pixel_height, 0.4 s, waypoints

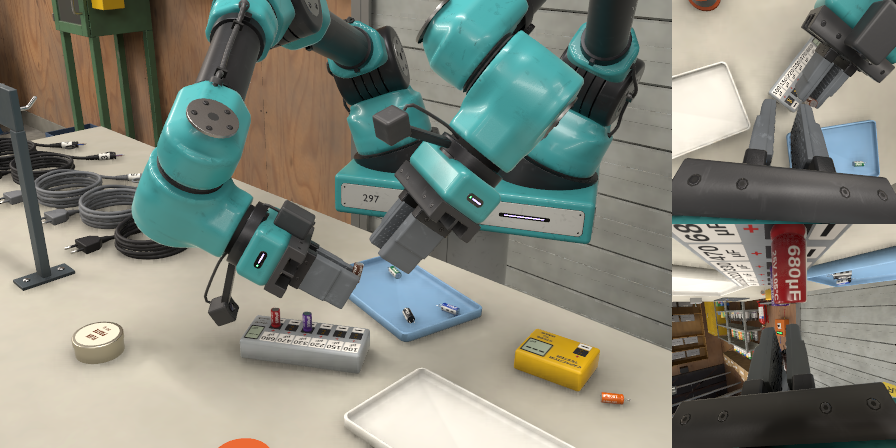R 3 353 666, 87 49 -11, 6 12 99, 9. L 56 299 640, -62 78 -10, -26 -8 96, 18. Camera 435, 0 39 92, 100 1 0

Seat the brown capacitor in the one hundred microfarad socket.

R337286082515508492491 L353240137500500500500
